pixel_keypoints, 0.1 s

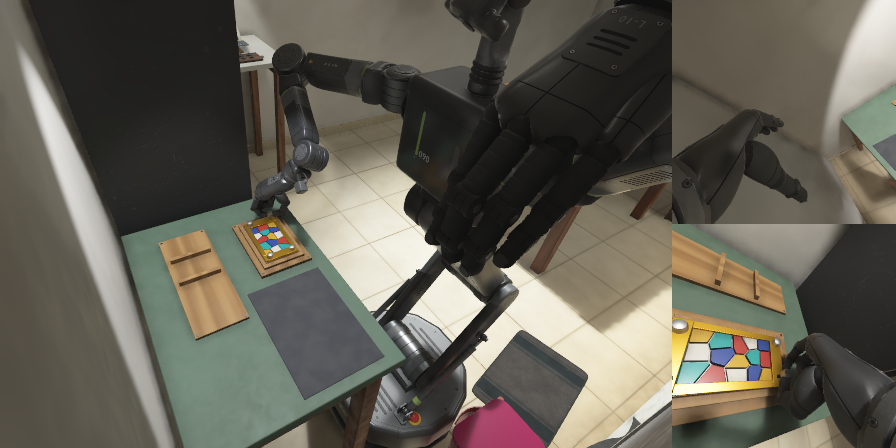R -185 -20 1126, -9 76 65, -100 -6 -7, 1, tips 15 35 106, 19 57 107, 6 45 62, -10 43 56, -22 42 51. L 123 -10 296, -6 76 65, 85 -30 43, 96, tips 15 12 123, 21 -106 124, 4 -106 125, -13 -107 122, -28 -104 102. Base. Camera 756, 6 -76 -65

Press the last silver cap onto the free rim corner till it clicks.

R433434499435487499430488499t504517490i503484490m500500500r500500501l500500500 L738221500714447500607515500 B500500500
